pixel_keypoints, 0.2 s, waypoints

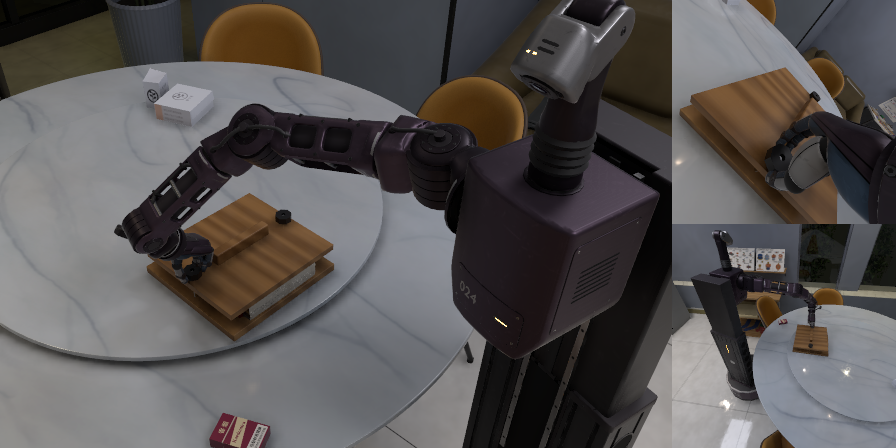R -278 92 1356, -2 77 64, 58 -51 64, 31, tips 12 17 104, 20 60 105, 5 60 105, -9 36 47, -18 35 43. Base. Camera 1020, 2 -77 -63

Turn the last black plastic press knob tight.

R349498500349586493364551507t500491500i500509500m500510500r500499502l500498502 B500500500
